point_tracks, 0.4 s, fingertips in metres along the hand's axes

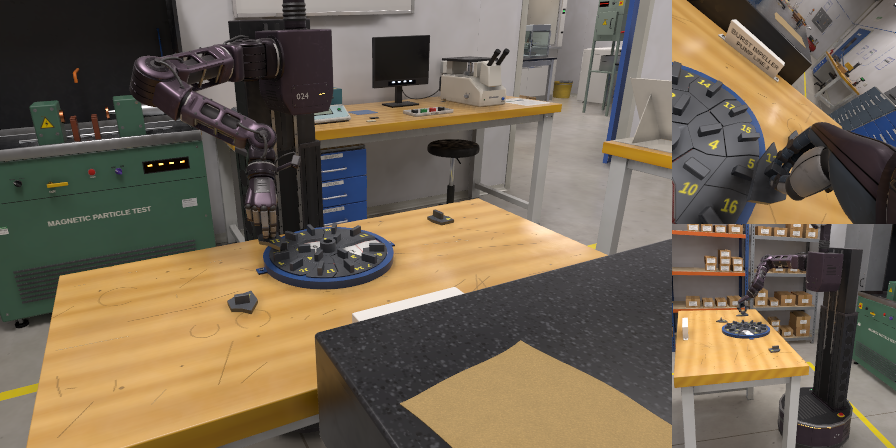R -144 17 1085, -1 92 39, 11 39 -91, 6, tips 12 29 104, 20 46 106, 5 48 105, -8 34 49, -18 34 44. Base. Camera 497, -3 -93 -36
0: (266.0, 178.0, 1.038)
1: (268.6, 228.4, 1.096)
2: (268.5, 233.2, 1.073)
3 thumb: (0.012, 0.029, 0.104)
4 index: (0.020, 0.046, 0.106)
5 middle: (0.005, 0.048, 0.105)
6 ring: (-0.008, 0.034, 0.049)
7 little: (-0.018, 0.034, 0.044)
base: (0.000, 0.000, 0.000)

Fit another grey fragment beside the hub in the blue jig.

0: (320.1, 173.4, 1.064)
1: (317.5, 222.4, 1.124)
2: (318.5, 226.2, 1.106)
3 thumb: (0.014, 0.042, 0.101)
4 index: (0.018, 0.039, 0.103)
5 middle: (0.004, 0.044, 0.103)
6 ring: (-0.008, 0.034, 0.048)
